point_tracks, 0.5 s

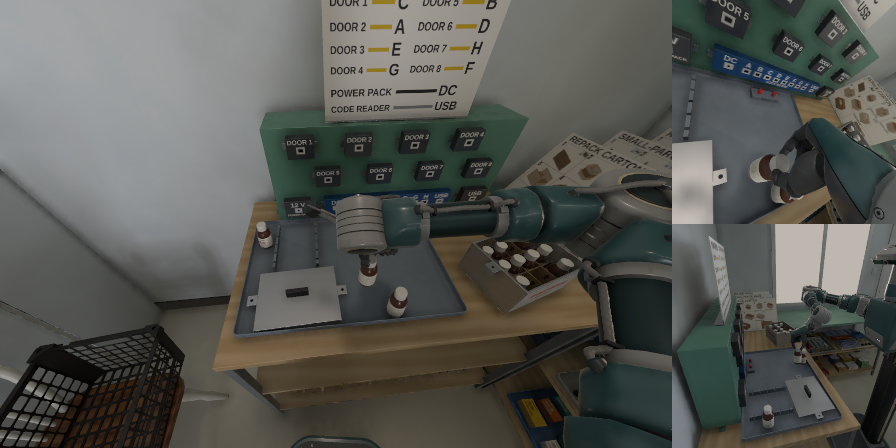R 80 79 521, 0 73 69, 54 -58 61, 11, tips 15 29 124, 15 65 125, 7 44 64, -10 42 57, -22 42 51. Base. Camera 578, 0 -73 -69
0: (375.6, 218.7, 0.438)
1: (366.3, 261.5, 0.511)
2: (372.3, 252.6, 0.530)
3: (0.015, 0.029, 0.124)
4: (0.015, 0.065, 0.125)
5: (0.007, 0.044, 0.064)
6: (-0.010, 0.042, 0.057)
7: (-0.022, 0.042, 0.051)
base: (0.000, 0.000, 0.000)

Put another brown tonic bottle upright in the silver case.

0: (429.5, 185.0, 0.414)
1: (412.3, 233.4, 0.490)
2: (416.0, 228.3, 0.502)
3: (0.017, 0.049, 0.117)
4: (0.018, 0.044, 0.118)
5: (0.007, 0.045, 0.063)
6: (-0.011, 0.042, 0.056)
7: (-0.022, 0.042, 0.050)
